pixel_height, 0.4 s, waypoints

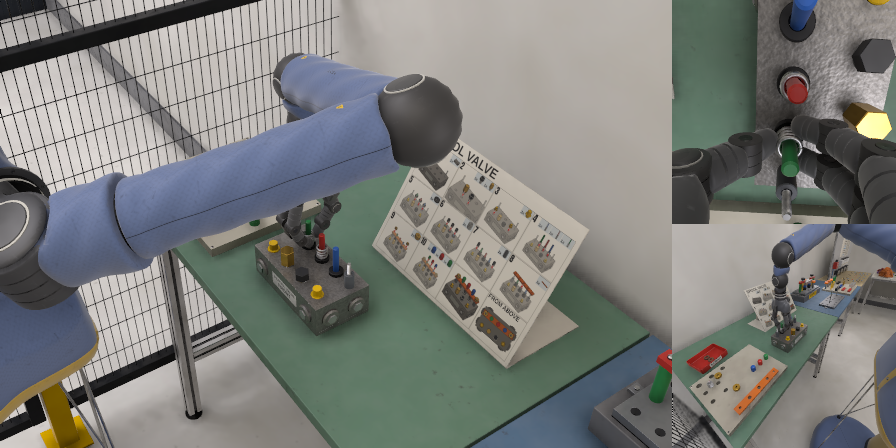R -53 1090 1319, 0 100 0, -83 0 -56, 10, tips 0 -16 176, 15 15 178, -15 17 178. Base. Camera 1174, 0 63 78, 100 0 0

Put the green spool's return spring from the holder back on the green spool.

R310232080500500500490t500509497i500494498m500493498
